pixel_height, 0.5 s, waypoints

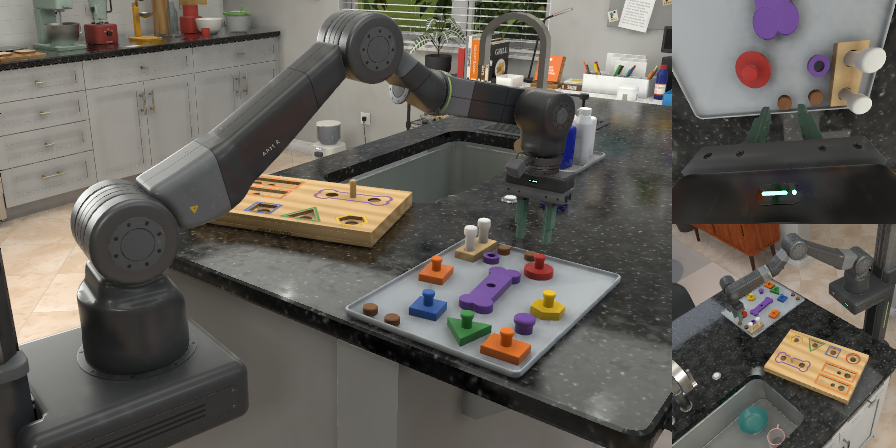R 357 476 1208, -1 100 0, -77 0 63, 38. Base. Camera 531, 0 35 94, 100 1 0

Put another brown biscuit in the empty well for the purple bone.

R530249023500500500500 B500500500
